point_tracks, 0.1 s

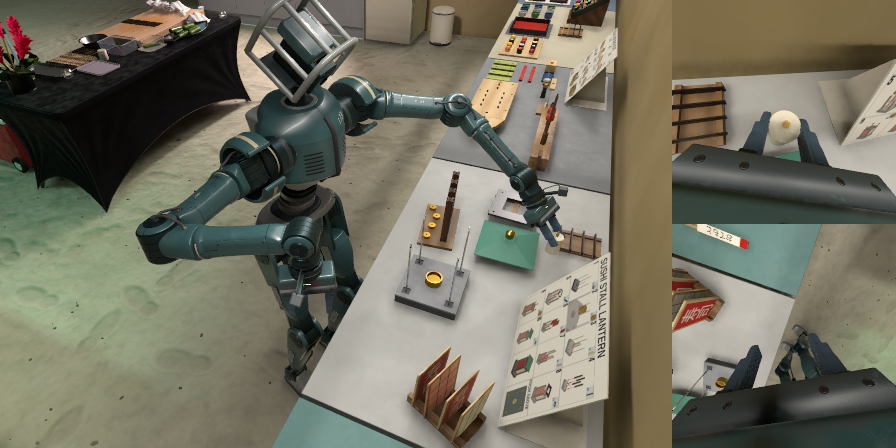R -54 180 951, 4 74 67, -99 9 -5, 66. L 668 45 1350, 52 85 7, -72 48 -51, 37. Base. Camera 1086, -4 -75 -66
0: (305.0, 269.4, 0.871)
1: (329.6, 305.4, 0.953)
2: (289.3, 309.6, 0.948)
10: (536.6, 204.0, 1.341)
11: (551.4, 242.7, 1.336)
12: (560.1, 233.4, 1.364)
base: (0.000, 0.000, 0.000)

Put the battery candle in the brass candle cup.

0: (304.8, 269.5, 0.871)
1: (329.5, 305.4, 0.953)
2: (289.2, 309.7, 0.948)
10: (533.1, 205.4, 1.303)
11: (544.8, 246.0, 1.295)
12: (555.0, 239.5, 1.314)
